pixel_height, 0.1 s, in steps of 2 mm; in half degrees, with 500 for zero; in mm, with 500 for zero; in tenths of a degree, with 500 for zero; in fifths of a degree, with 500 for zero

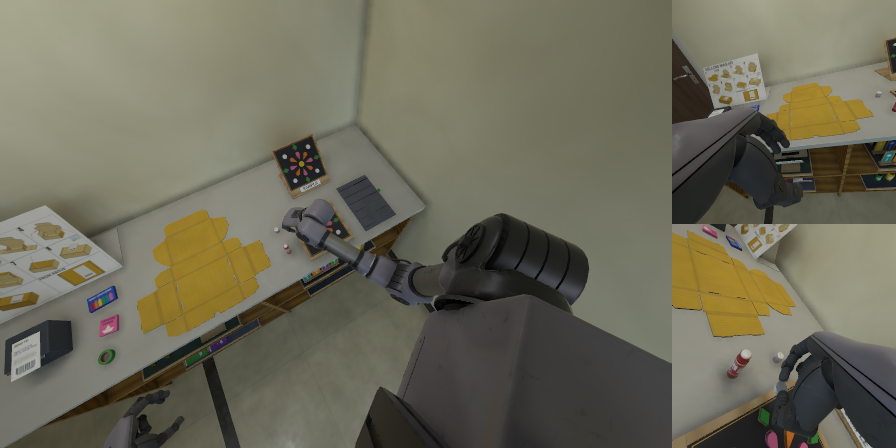R -153 797 345, 0 100 0, -93 0 37, 6, tips 15 30 108, 22 56 110, 5 45 63, -12 43 56, -28 40 51. L -383 647 -166, 23 94 26, 76 -1 -65, 50, tips 15 -14 124, 23 -79 125, 5 -79 125, -11 -41 66, -27 -38 59. Base. Head -60 65. Camera 1660, 0 90 43, 100 0 0

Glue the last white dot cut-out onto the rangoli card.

R307221424500503500494t501508497i500494496m500500501r500499500l500500500 L168409506500500500500t500500500i500501500m500499500r500500499l500500500 B500500500
